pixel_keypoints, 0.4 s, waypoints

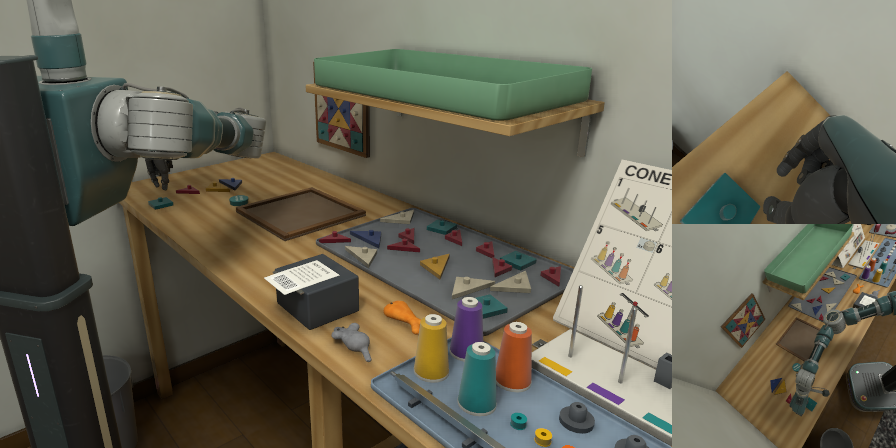R -501 -114 1632, 3 92 39, -74 -25 63, 12, tips 15 28 125, 15 66 126, 6 44 74, -10 40 66, -21 39 60. Base. Camera 558, -3 -92 -39

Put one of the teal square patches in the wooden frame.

R316386477326450479321448476t500500500i500500500m500500500r500500500l501500499 B500500500
